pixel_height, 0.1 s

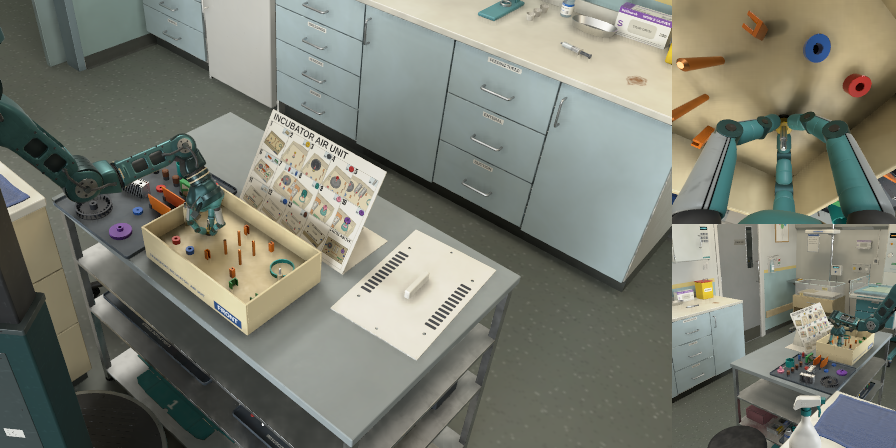R -291 1241 1434, 1 100 0, -80 0 60, 13, tips 0 -14 151, 12 7 151, -14 8 152. Base. Camera 1308, 3 65 76, 100 -4 0

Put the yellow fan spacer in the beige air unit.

R208228066500500500487t500514493i482492490m519489488 B500500500
